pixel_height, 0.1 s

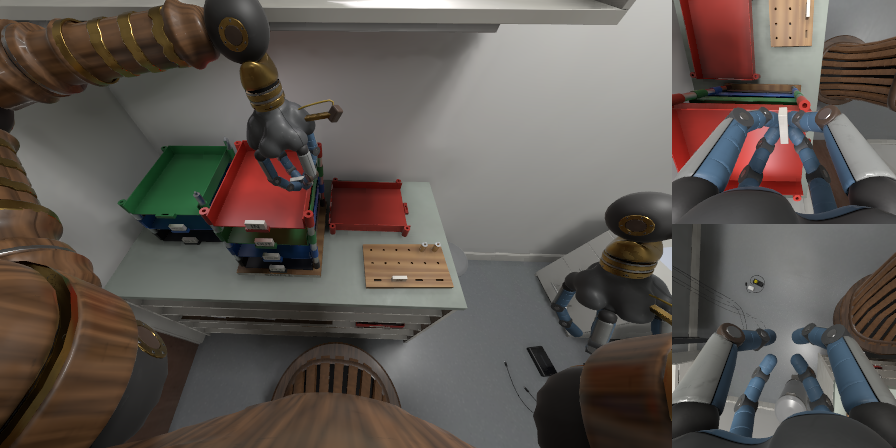R 552 526 86, 20 85 -48, -61 49 62, 38, tips 0 -29 179, 29 0 179, 0 29 179, -29 0 179. L -83 366 396, 17 98 0, 68 -12 -72, 12, tips 0 17 177, 16 -3 177, 3 -15 177, -15 4 177. Base. Head 5 54. Camera 763, 0 81 59, 100 0 0

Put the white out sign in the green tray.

R596336237500500500499t500499500i500500500m500500500r500500500 L277175406501500502488t502489493i486512492m487515491r512487493 B500500500
